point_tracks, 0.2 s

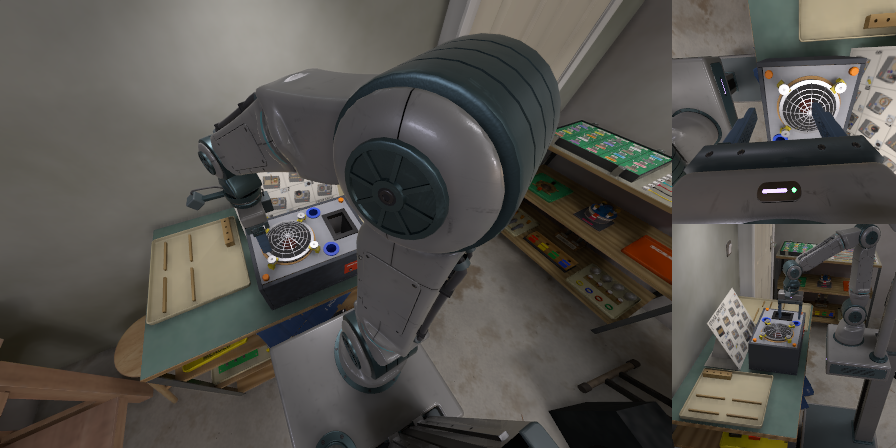R -183 26 549, 0 65 76, -45 -68 58, 80. Base. Camera 1598, 0 -64 -77
0: (245.4, 197.5, 0.458)
1: (265.8, 248.6, 0.520)
2: (255.3, 219.8, 0.578)
base: (0.000, 0.000, 0.000)

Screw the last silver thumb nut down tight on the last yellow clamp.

done
